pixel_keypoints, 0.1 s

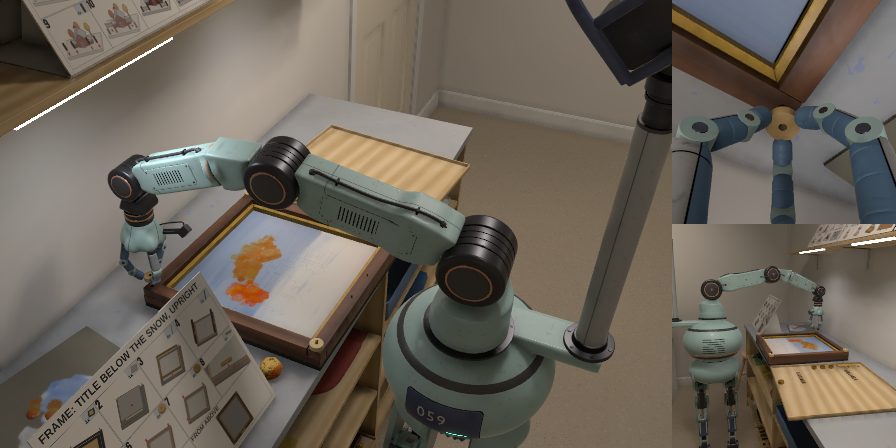R -412 110 1583, -2 81 59, -42 53 -74, 23, tips 0 -20 146, 17 9 146, -17 8 146. Base. Camera 1110, 1 -81 -59

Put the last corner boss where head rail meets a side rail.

R306510501318568498310580505t500509496i492494495m508494496 B500500500
